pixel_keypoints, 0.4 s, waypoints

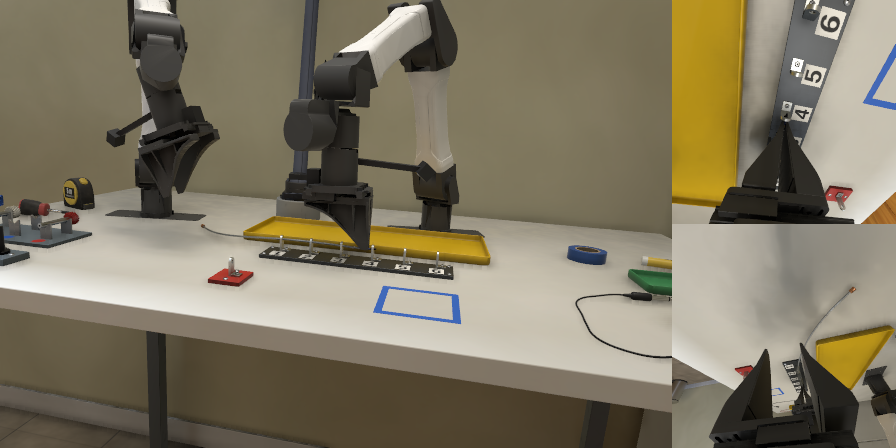R -277 -60 800, 29 95 12, 25 -20 95, 40. L 45 29 745, -3 98 20, -21 19 -96, 3. Camera 210, 5 -98 -20

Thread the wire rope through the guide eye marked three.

R312342500325449500346442500 L534412499530528502532524496
